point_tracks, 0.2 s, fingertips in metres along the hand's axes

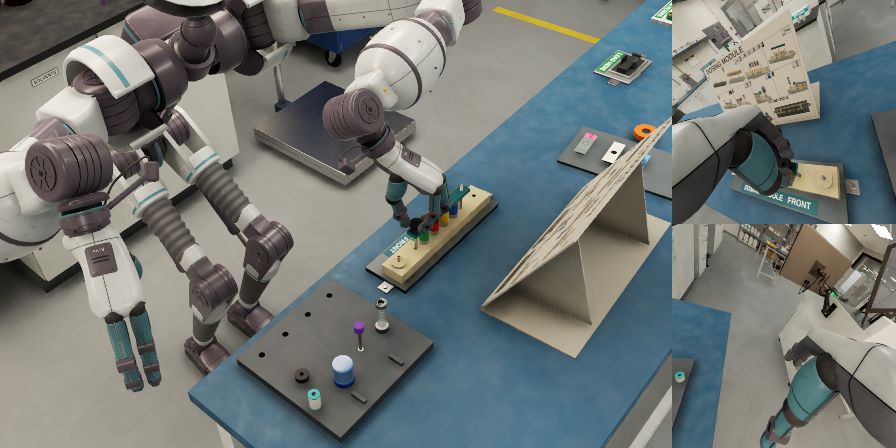R -271 155 1065, 7 72 69, 30 64 -71, 119, tips 21 -14 152, 30 130 154, 6 130 155. L 153 -7 1465, 6 73 68, -99 -7 15, 14, tips 21 -38 153, 34 -71 155, 8 -74 154. Base. Camera 1116, -7 -73 -68
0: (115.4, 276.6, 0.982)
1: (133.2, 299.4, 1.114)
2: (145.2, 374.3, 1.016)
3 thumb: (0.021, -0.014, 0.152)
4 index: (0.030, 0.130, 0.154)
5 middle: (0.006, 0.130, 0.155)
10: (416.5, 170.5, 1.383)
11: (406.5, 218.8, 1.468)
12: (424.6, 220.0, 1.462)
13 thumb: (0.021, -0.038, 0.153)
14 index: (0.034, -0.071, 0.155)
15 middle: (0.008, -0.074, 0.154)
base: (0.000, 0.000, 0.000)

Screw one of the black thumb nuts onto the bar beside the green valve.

0: (115.5, 276.7, 0.982)
1: (133.3, 299.5, 1.114)
2: (145.3, 374.4, 1.016)
10: (416.6, 172.4, 1.387)
11: (410.4, 220.4, 1.471)
12: (420.7, 222.3, 1.466)
13 thumb: (0.021, -0.047, 0.151)
14 index: (0.033, -0.065, 0.153)
15 middle: (0.008, -0.070, 0.153)
